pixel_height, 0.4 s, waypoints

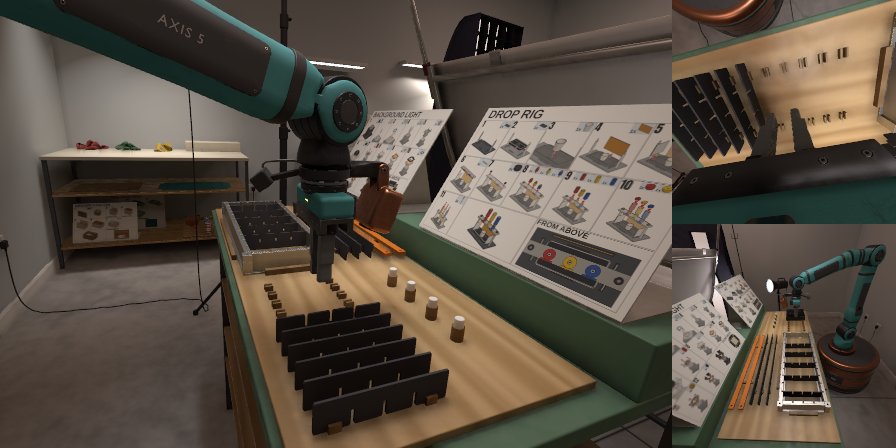R -13 210 488, 0 100 1, -37 -1 93, 20. Camera 299, 1 27 96, 100 -5 0

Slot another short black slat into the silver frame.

R331295070499500500500
